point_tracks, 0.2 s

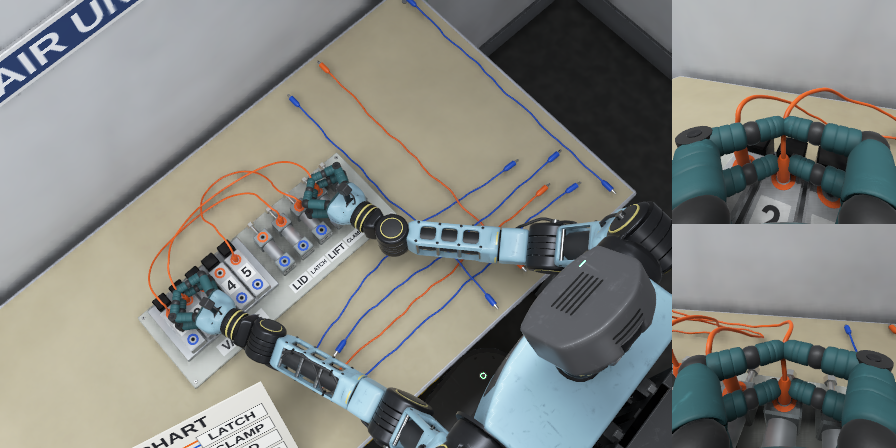R -56 -91 1752, -76 -51 39, 62 -75 23, 0, tips 19 -6 109, 19 6 109, -19 11 107, -19 -10 107. L -319 133 1686, -84 -40 35, 50 -82 26, 0, tips 19 5 109, 19 -6 109, -19 -11 108, -19 10 108. Base. Camera 1703, -4 -33 -94
0: (352.8, 208.6, 1.704)
1: (304.9, 182.7, 1.749)
2: (311.0, 175.6, 1.754)
3: (0.019, -0.006, 0.109)
4: (0.019, 0.006, 0.109)
5: (-0.019, 0.011, 0.107)
6: (-0.019, -0.010, 0.107)
10: (222.6, 316.7, 1.643)
11: (177.3, 285.6, 1.688)
12: (171.7, 294.1, 1.683)
13: (0.019, 0.005, 0.109)
14: (0.019, -0.006, 0.109)
15: (-0.019, -0.011, 0.108)
16: (-0.019, 0.010, 0.108)
base: (0.000, 0.000, 0.000)

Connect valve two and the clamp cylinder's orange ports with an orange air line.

0: (352.6, 208.7, 1.709)
1: (304.9, 182.9, 1.754)
2: (311.0, 175.8, 1.759)
3: (0.019, 0.008, 0.096)
4: (0.019, -0.014, 0.089)
5: (-0.019, -0.007, 0.091)
6: (-0.019, 0.008, 0.092)
10: (223.0, 316.7, 1.647)
11: (178.0, 285.7, 1.693)
12: (172.4, 294.2, 1.688)
13: (0.019, -0.008, 0.097)
14: (0.019, 0.013, 0.090)
15: (-0.019, 0.008, 0.091)
16: (-0.019, -0.007, 0.092)
